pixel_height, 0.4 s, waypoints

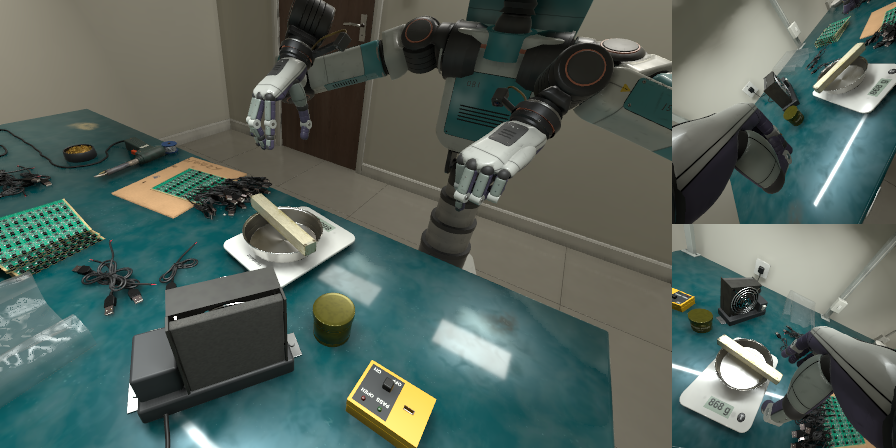R -77 228 597, 16 98 -14, -71 1 -71, 70, tips 15 5 122, 21 90 123, 4 90 123, -13 90 119, -28 90 104. L 216 255 432, -8 99 -5, 85 10 51, 0, tips 22 -45 80, 18 -49 119, 6 -37 87, -9 -31 78, -19 -32 71. Camera 428, 4 57 82, 100 -7 0

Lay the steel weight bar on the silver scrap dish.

R286136200500500500501t500500500i500501500m500500500r500500500l500500500 L463205173t499500500i500500501m500500500r501499500l500500500
